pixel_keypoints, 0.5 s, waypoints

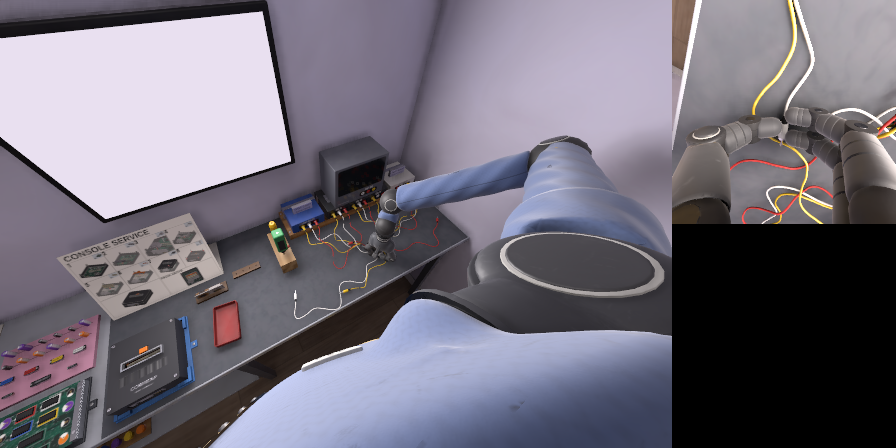R 203 149 1051, 7 55 83, -83 -44 35, 3, tips 0 -14 159, 15 10 160, -15 12 161. Base. Head -29 52. Camera 927, 0 -62 -79

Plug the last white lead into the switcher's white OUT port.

R548514465545535471543533467t500508496i500495497m500492496 B500500500 E499500
